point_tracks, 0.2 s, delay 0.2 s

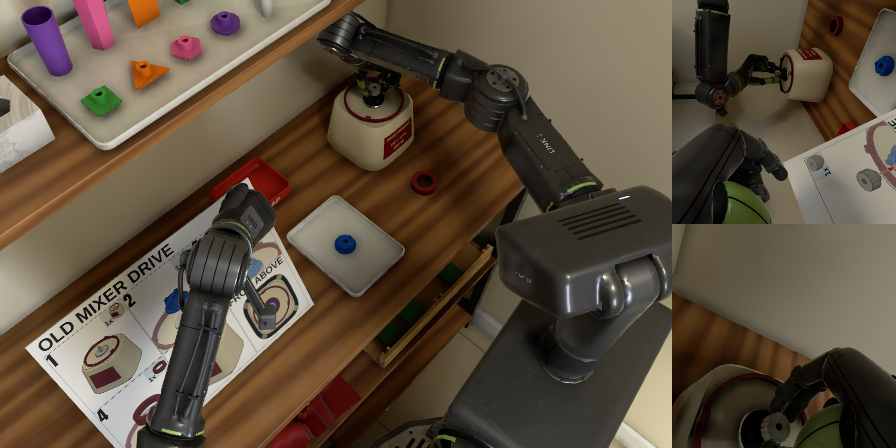R 81 -281 1358, -3 55 83, 85 -42 31, 22, tips 15 27 124, 24 64 125, 6 64 125, -10 40 66, -22 40 59. L -158 0 1002, -51 -1 86, -69 60 -40, 31, tips 15 -15 124, 15 -78 125, 6 -44 74, -10 -40 66, -21 -39 60. Base. Camera 1144, 1 -55 -84
0: (379.5, 40.1, 1.259)
1: (365.9, 89.6, 1.352)
2: (382.8, 82.4, 1.365)
3: (0.015, 0.027, 0.124)
4: (0.024, 0.064, 0.125)
5: (0.006, 0.064, 0.125)
6: (-0.010, 0.040, 0.066)
7: (-0.022, 0.040, 0.059)
10: (263.2, 223.2, 0.899)
11: (217.7, 232.9, 0.992)
12: (243.2, 212.8, 1.012)
13: (0.015, -0.015, 0.124)
14: (0.015, -0.078, 0.125)
15: (0.006, -0.044, 0.074)
16: (-0.010, -0.040, 0.066)
17: (-0.021, -0.039, 0.060)
base: (0.000, 0.000, 0.000)

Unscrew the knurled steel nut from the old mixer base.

0: (379.5, 39.8, 1.257)
1: (370.4, 88.5, 1.352)
2: (378.5, 82.7, 1.362)
3: (0.015, 0.034, 0.122)
4: (0.023, 0.060, 0.124)
5: (0.006, 0.060, 0.124)
7: (-0.021, 0.040, 0.059)
10: (263.5, 223.1, 0.899)
11: (217.8, 232.8, 0.992)
12: (243.4, 212.7, 1.012)
13: (0.015, -0.016, 0.124)
14: (0.015, -0.079, 0.126)
15: (0.006, -0.044, 0.075)
16: (-0.010, -0.041, 0.066)
